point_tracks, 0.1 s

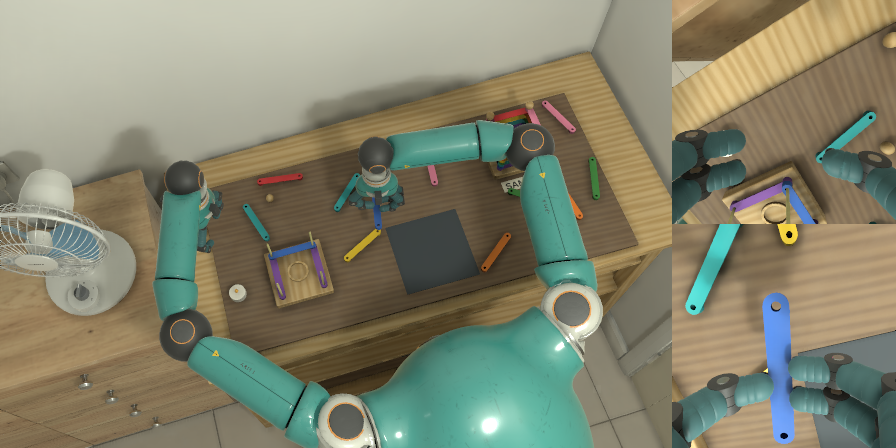R 95 -40 1655, 7 41 91, 100 -9 -3, 9, tips 0 -16 130, 12 11 131, -12 11 131. L -275 13 1597, 7 42 90, 28 -88 39, 50, tips 0 34 131, 12 -33 132, -12 -33 132. Base. Camera 1585, -7 -42 -91
0: (375.7, 180.9, 1.546)
1: (370.1, 206.0, 1.655)
2: (382.9, 204.8, 1.654)
3: (0.000, -0.016, 0.130)
4: (0.012, 0.011, 0.131)
5: (-0.012, 0.011, 0.131)
10: (197.5, 204.7, 1.489)
11: (216.0, 215.1, 1.611)
12: (205.2, 242.8, 1.584)
13: (0.000, 0.034, 0.131)
14: (0.012, -0.033, 0.132)
15: (-0.012, -0.033, 0.132)
base: (0.000, 0.000, 0.000)

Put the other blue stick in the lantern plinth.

0: (366.8, 188.8, 1.527)
1: (363.9, 212.8, 1.637)
2: (372.7, 213.4, 1.635)
3: (0.000, -0.011, 0.128)
4: (0.012, 0.007, 0.129)
5: (-0.012, 0.007, 0.129)
10: (194.5, 204.1, 1.488)
11: (213.4, 214.7, 1.610)
12: (201.6, 242.2, 1.584)
